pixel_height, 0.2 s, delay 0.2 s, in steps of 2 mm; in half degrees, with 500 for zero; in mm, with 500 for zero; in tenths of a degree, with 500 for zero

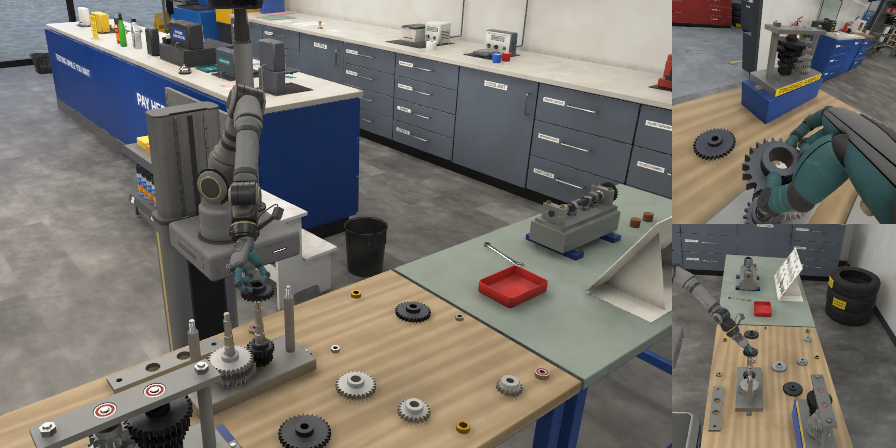R -166 694 1193, 45 85 -28, -53 1 -85, 20, tips 14 17 91, 14 60 92, 6 38 53. Base. Camera 1733, 0 41 91, 100 0 0

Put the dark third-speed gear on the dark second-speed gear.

R257299506500500500485t501512496i502488495m500500501 B500500500
